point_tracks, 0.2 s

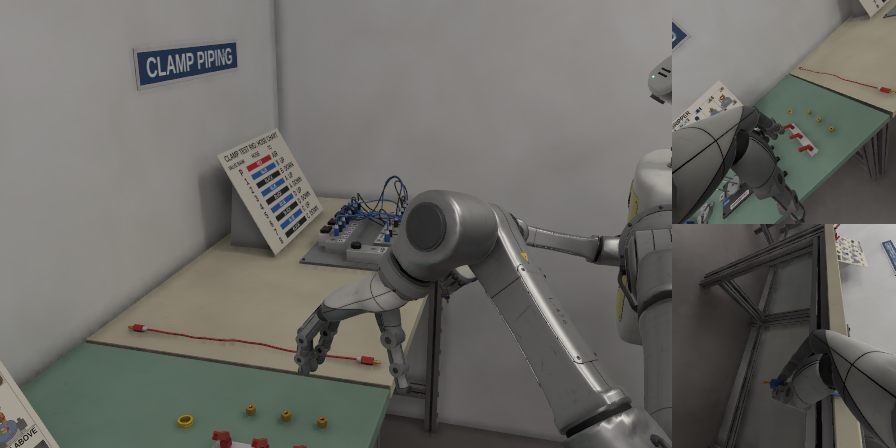R 298 182 1673, -44 59 68, -70 26 -67, 0, tips 17 39 134, 17 61 136, 7 47 77, -11 43 69. L 29 179 776, 1 95 32, 89 13 -43, 104, tips 9 10 133, 25 -112 135, 7 -113 135, -11 -113 131. Base. Camera 1469, -1 -95 -32
0: (472.9, 266.9, 1.591)
1: (448.8, 289.8, 1.680)
2: (444.4, 292.3, 1.667)
3: (0.017, 0.039, 0.134)
4: (0.017, 0.061, 0.136)
5: (0.007, 0.047, 0.077)
6: (-0.011, 0.043, 0.069)
10: (358.0, 278.6, 0.738)
11: (405.2, 379.5, 0.750)
12: (314.3, 356.5, 0.803)
13: (0.009, 0.010, 0.133)
14: (0.025, -0.112, 0.135)
15: (0.007, -0.113, 0.135)
16: (-0.011, -0.113, 0.131)
base: (0.000, 0.000, 0.000)

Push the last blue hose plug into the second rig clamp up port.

3: (0.022, 0.077, 0.115)
4: (0.025, 0.025, 0.116)
5: (0.007, 0.047, 0.074)
6: (-0.011, 0.043, 0.066)
10: (358.2, 278.5, 0.738)
11: (405.4, 379.3, 0.750)
12: (314.5, 356.4, 0.803)
